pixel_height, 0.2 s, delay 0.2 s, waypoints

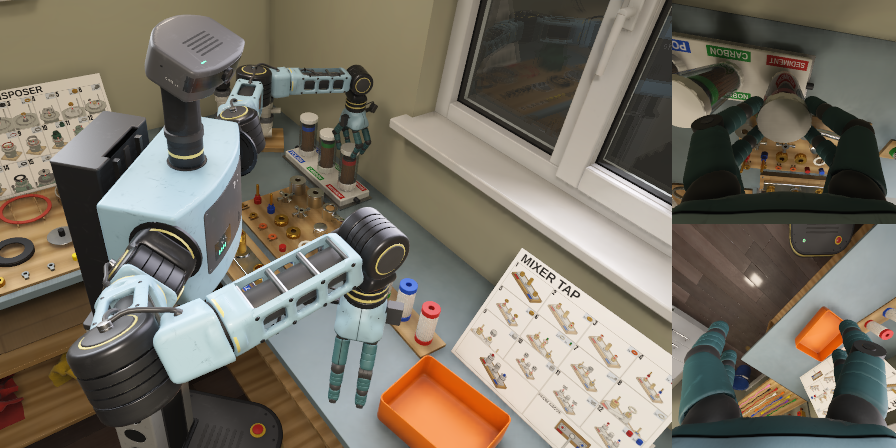R 79 659 511, 0 100 0, 17 0 98, 112, tips 19 -66 131, 19 66 131, -19 66 131, -19 -66 131. L 115 885 1466, 0 100 0, 68 0 -73, 41, tips 19 28 130, 19 -29 131, -19 -29 131, -19 30 131. Base. Camera 1061, 5 63 78, 100 -8 0

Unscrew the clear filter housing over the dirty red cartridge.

R353357402500500500500 L350147177500408500485t500490498i500517495m501517495r501482495 B500500500
